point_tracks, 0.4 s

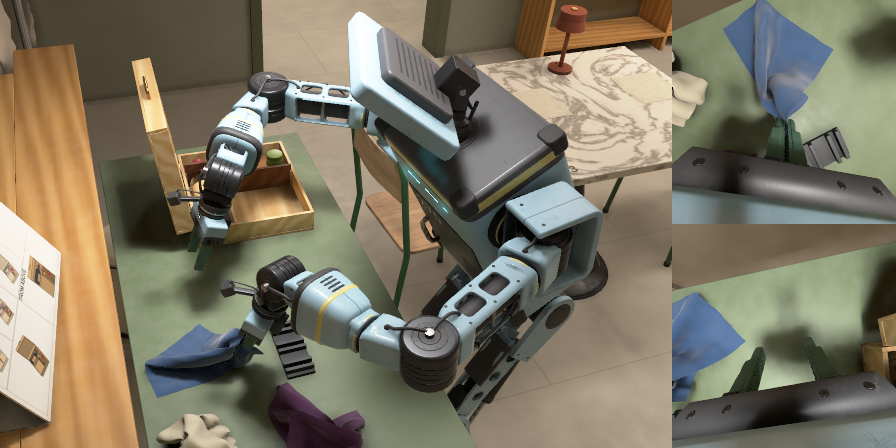R -309 70 1627, -37 80 47, -37 -59 71, 54. L -173 236 1481, -36 65 67, 33 -58 75, 2. Base. Camera 1192, 3 -78 -62
0: (210.9, 210.9, 1.570)
1: (199.3, 265.5, 1.600)
2: (191.4, 244.6, 1.653)
10: (266.5, 305.7, 1.401)
11: (251.2, 336.5, 1.489)
12: (246.5, 344.2, 1.473)
base: (0.000, 0.000, 0.000)

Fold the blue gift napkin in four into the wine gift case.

0: (208.5, 216.0, 1.563)
1: (203.9, 271.1, 1.598)
2: (187.4, 252.4, 1.638)
10: (266.6, 305.6, 1.401)
11: (251.2, 336.5, 1.489)
12: (246.7, 344.0, 1.473)
